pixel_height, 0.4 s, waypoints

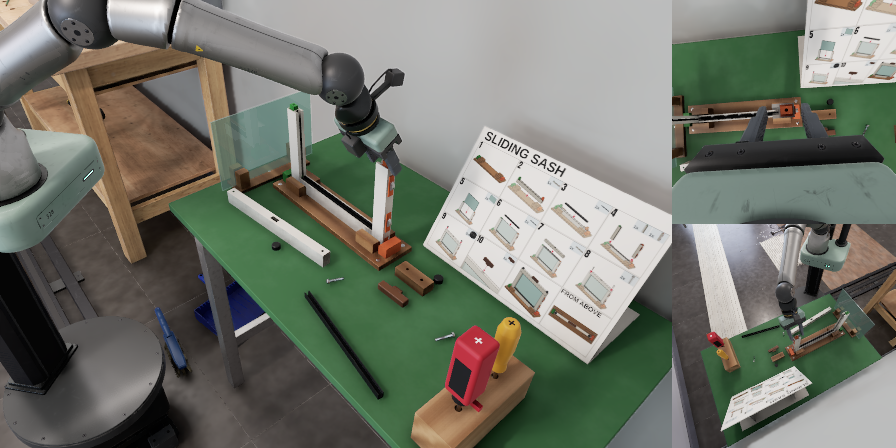R 89 515 813, 38 86 33, 64 1 -77, 48. Base. Camera 742, 0 63 77, 100 0 0

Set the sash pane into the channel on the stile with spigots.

R355138254500500500500 B500500500
